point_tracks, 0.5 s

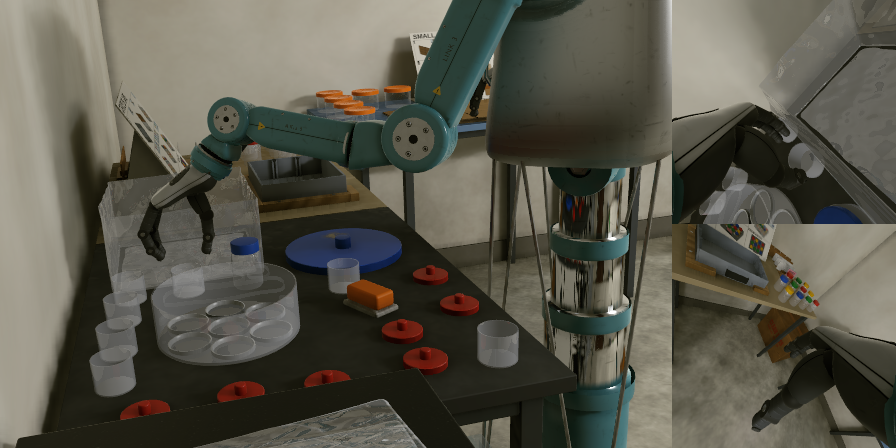R 382 -265 1794, 6 95 31, -83 -12 55, 96, tips 15 -12 123, 21 106 124, 4 106 125. L -241 38 1191, 7 95 31, 99 -9 8, 56, tips 15 -11 125, 24 -82 125, 6 -82 125. Base. Camera 1262, -6 -95 -31
0: (496.0, 59.8, 1.757)
1: (519.4, 112.2, 1.762)
2: (473.2, 110.3, 1.825)
3: (0.015, -0.012, 0.123)
4: (0.021, 0.106, 0.124)
5: (0.004, 0.106, 0.125)
10: (171.8, 173.1, 1.155)
11: (206.2, 244.6, 1.194)
12: (157.5, 249.3, 1.188)
13: (0.015, -0.011, 0.125)
14: (0.024, -0.082, 0.125)
15: (0.006, -0.082, 0.125)
base: (0.000, 0.000, 0.000)

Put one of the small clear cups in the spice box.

0: (495.9, 59.9, 1.757)
1: (519.4, 112.2, 1.762)
2: (473.2, 110.3, 1.825)
10: (175.0, 195.1, 1.166)
11: (200.8, 266.1, 1.205)
12: (168.9, 269.2, 1.201)
13: (0.016, -0.019, 0.125)
14: (0.024, -0.073, 0.126)
15: (0.006, -0.073, 0.125)
